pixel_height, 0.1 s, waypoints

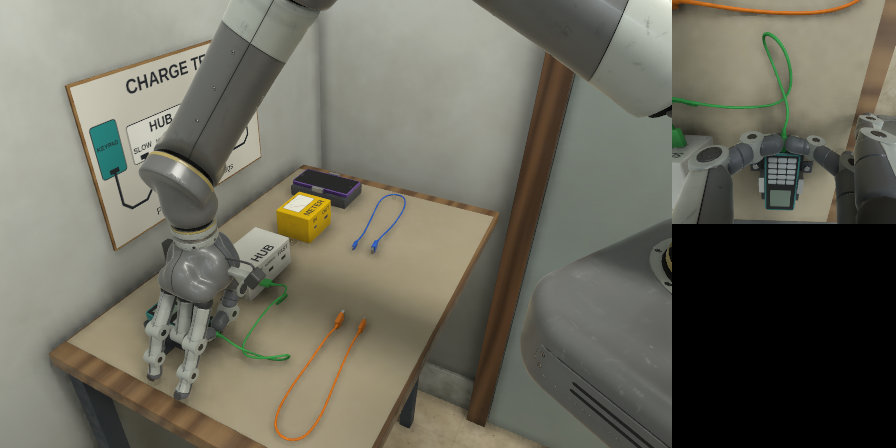R -189 560 562, 1 100 -1, -48 0 -88, 1, tips 0 -13 159, 30 104 173, 0 11 161, -30 96 176. Base. Camera 591, 0 54 84, 100 0 0

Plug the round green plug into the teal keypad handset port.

R208330032501501501499t500517488i500505497m500474481r500500500 B501500500
